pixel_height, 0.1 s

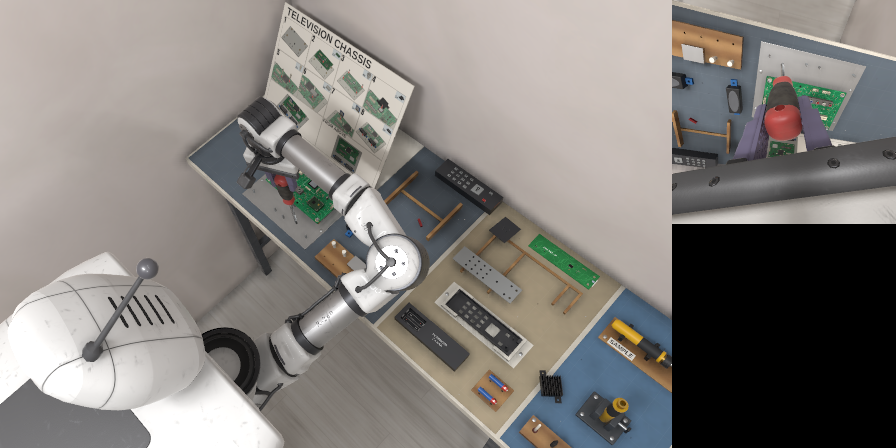R -221 1071 706, 1 100 4, -94 0 33, 31. Base. Camera 1282, -9 87 49, 99 10 0

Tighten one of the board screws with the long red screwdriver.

R289180211500500500490
